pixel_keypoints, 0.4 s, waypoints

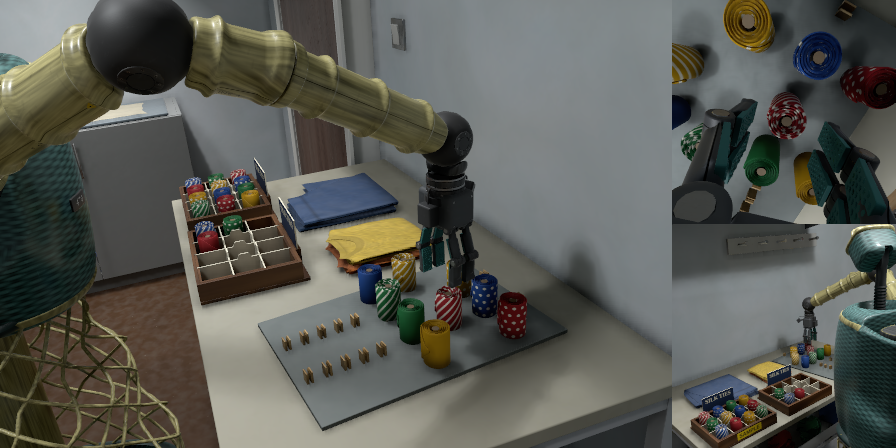R 193 75 1021, 9 91 40, 54 30 -79, 62. Base. Camera 630, -9 -91 -41

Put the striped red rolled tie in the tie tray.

R609503517595581516626608516 B500500500
